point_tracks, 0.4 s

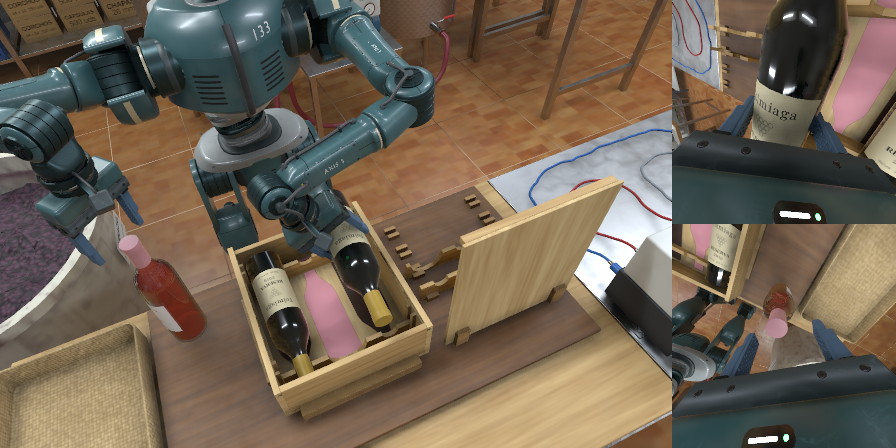R -348 21 717, 10 65 76, -46 71 -54, 76. L 20 33 870, 60 37 71, -73 62 29, 74. Base. Camera 876, -9 -63 -77
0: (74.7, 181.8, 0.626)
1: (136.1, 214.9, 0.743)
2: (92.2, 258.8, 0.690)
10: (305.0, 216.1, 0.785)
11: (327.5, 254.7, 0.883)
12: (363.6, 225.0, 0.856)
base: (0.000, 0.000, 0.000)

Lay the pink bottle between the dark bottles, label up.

0: (74.6, 181.5, 0.626)
1: (136.0, 214.6, 0.743)
2: (92.2, 258.5, 0.691)
10: (305.3, 220.9, 0.786)
11: (332.1, 253.5, 0.887)
12: (362.3, 225.2, 0.860)
